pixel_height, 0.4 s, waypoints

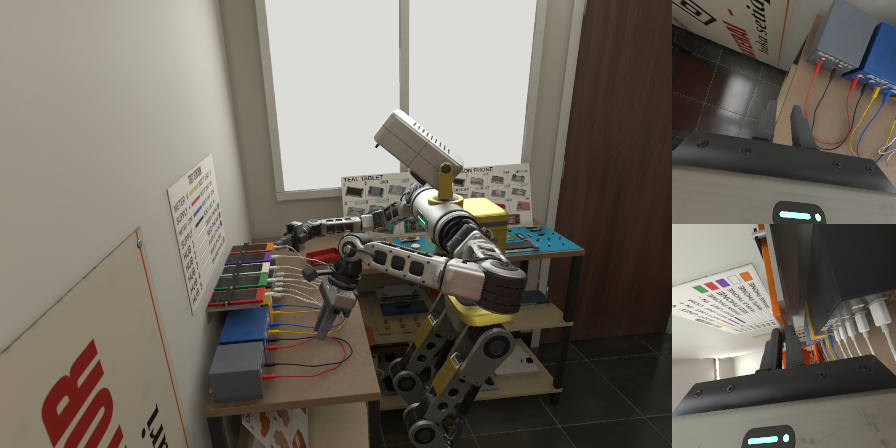R -248 585 1405, -59 0 -80, 0 100 0, 7. L -65 535 779, -42 90 -9, -22 0 97, 21. Base. Camera 740, -2 34 94, 100 6 0

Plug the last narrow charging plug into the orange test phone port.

R277245155500500500514 L320329205 B500500500
